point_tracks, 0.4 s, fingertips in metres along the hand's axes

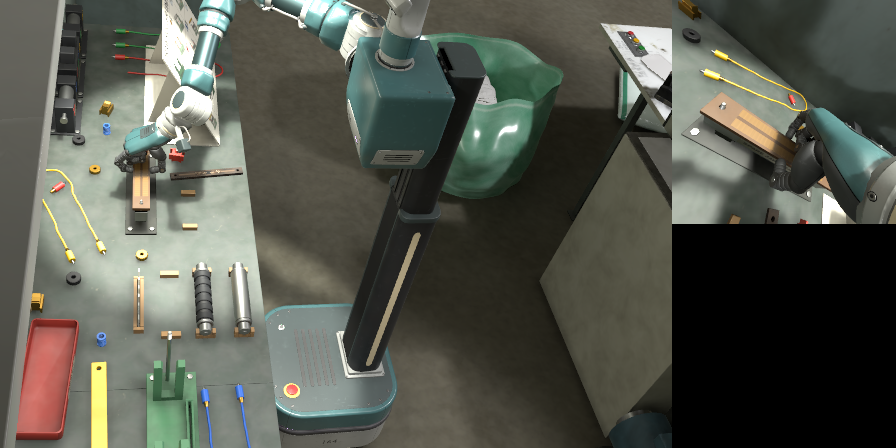R -453 -119 1850, -19 67 72, -97 -1 -24, 21, tips 17 22 106, 17 71 108, 6 45 65, -10 42 57, -22 41 52. Base. Camera 1389, 18 -68 -72
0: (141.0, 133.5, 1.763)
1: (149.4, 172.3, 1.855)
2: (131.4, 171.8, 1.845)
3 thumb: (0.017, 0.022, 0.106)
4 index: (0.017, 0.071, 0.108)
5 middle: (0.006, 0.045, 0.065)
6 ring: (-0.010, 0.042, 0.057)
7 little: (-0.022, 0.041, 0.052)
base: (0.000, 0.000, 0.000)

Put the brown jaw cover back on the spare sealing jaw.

0: (140.9, 133.2, 1.763)
1: (150.1, 172.0, 1.855)
2: (130.5, 171.5, 1.844)
3 thumb: (0.017, 0.019, 0.106)
4 index: (0.017, 0.073, 0.108)
5 middle: (0.006, 0.044, 0.065)
6 ring: (-0.010, 0.042, 0.058)
7 little: (-0.021, 0.041, 0.052)
